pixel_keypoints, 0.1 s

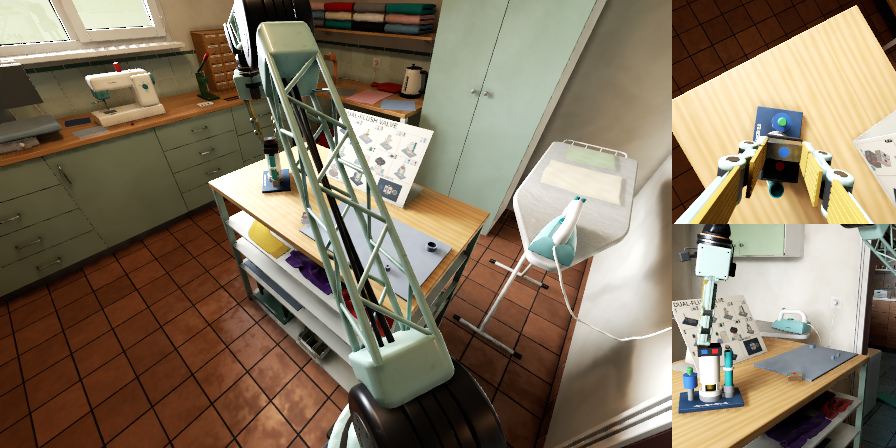R -271 -359 1110, 6 66 74, 98 -17 7, 47. Camera 642, 0 -77 -64

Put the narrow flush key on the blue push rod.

R425322506425368502438365503
